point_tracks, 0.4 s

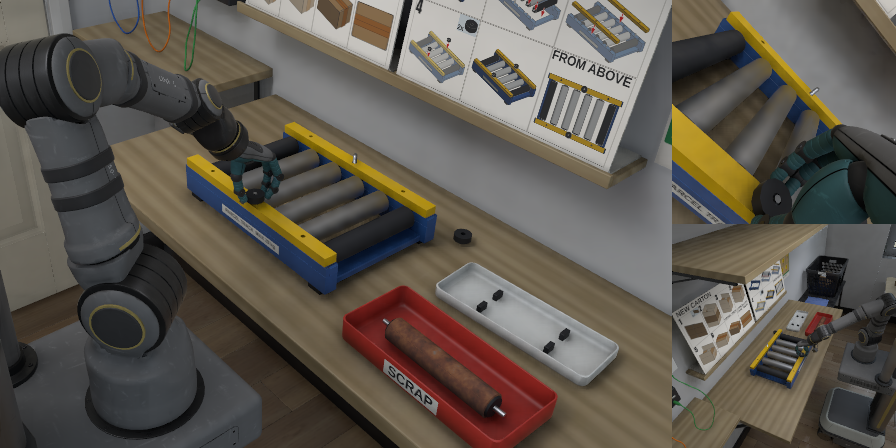R -134 -51 1261, -5 83 56, 80 -30 52, 28, tips 13 19 105, 18 60 106, 3 59 106. Base. Camera 766, 5 -83 -56
0: (252.8, 126.5, 1.194)
1: (240.9, 196.3, 1.249)
2: (266.0, 188.0, 1.274)
3: (0.013, 0.019, 0.105)
4: (0.018, 0.060, 0.106)
5: (0.003, 0.059, 0.106)
base: (0.000, 0.000, 0.000)

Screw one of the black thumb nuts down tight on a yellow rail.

0: (252.7, 126.8, 1.194)
1: (244.4, 193.1, 1.258)
2: (262.2, 191.8, 1.264)
3: (0.016, 0.045, 0.095)
4: (0.017, 0.040, 0.099)
5: (0.004, 0.047, 0.101)
base: (0.000, 0.000, 0.001)
